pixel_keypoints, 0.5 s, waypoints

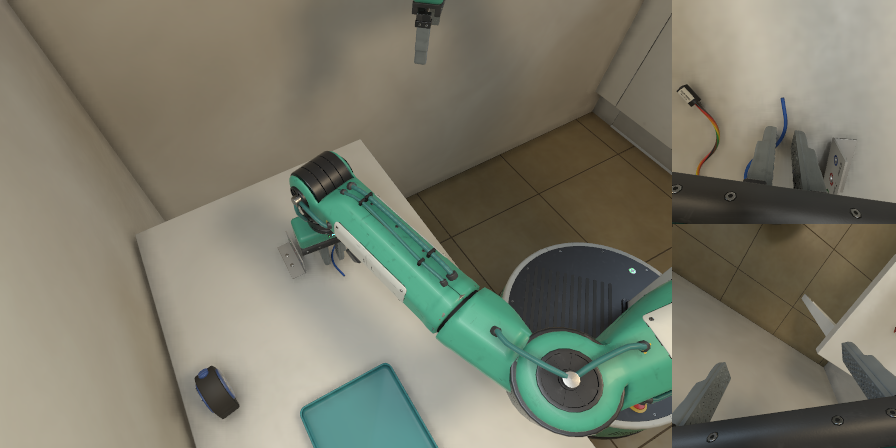R 167 -342 793, 7 55 84, -31 81 -50, 110. L -6 56 786, 7 54 84, -93 34 -15, 16. Camera 718, -7 -55 -83

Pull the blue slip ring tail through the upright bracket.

R598129501 L492501527488558524506548523
